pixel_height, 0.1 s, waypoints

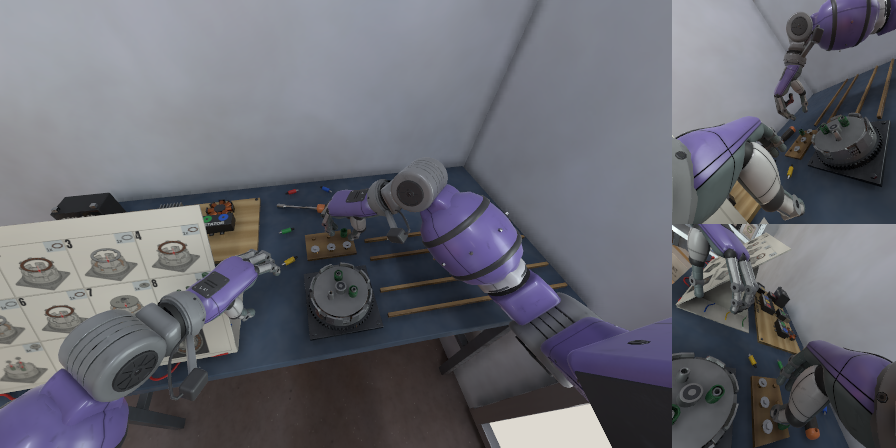R 14 422 363, -7 99 16, -91 -13 38, 28, tips 15 25 125, 24 68 126, 6 68 125, -10 40 66. L -140 427 222, 18 92 34, -44 39 -81, 70, tips 15 -4 125, 21 -89 125, 4 -89 125, -12 -90 122. Base. Camera 539, 0 74 68, 100 0 0

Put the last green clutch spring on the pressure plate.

R344220081485512495501t500500500i500500500m500500501r500500500 L260290113500500500501t500499500i500500500m500499500r500500500 B499500500
